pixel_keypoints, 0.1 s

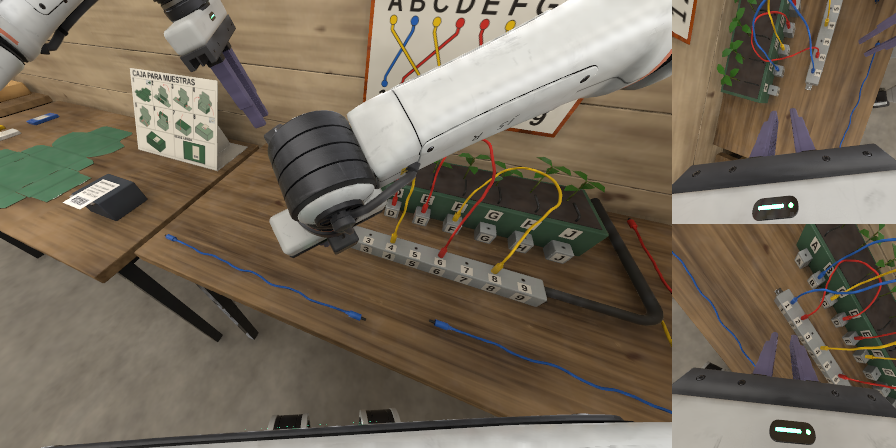R -5 21 409, 2 22 97, 89 -46 9, 23. L -156 -219 452, 31 51 80, 3 84 -55, 23. Base. Camera 464, 0 -67 -74

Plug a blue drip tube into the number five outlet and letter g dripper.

R493486460489533459508512465 L350234456392353471397333472 B500500500
